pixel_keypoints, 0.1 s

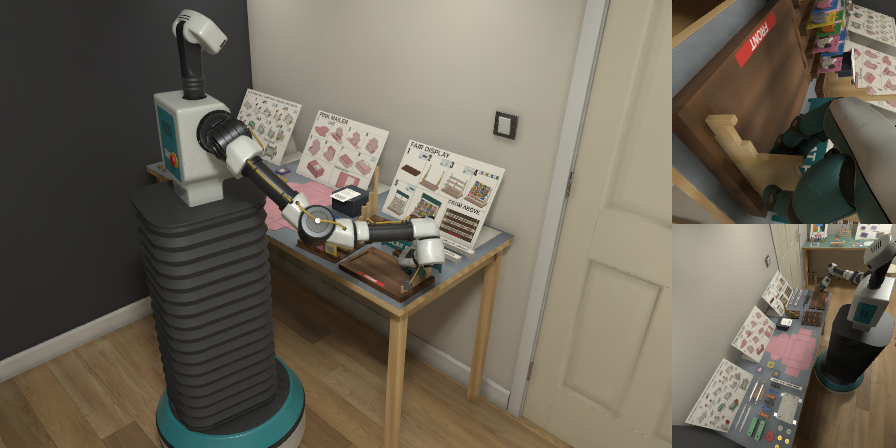R 249 152 1722, 40 50 76, -71 -35 61, 18, tips 15 31 124, 24 63 125, 6 63 125, -10 41 65, -22 39 59. Base. Camera 1798, 0 -88 -47

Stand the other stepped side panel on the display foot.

R567543495t500500500i500501500m500501500r500500500l501500501
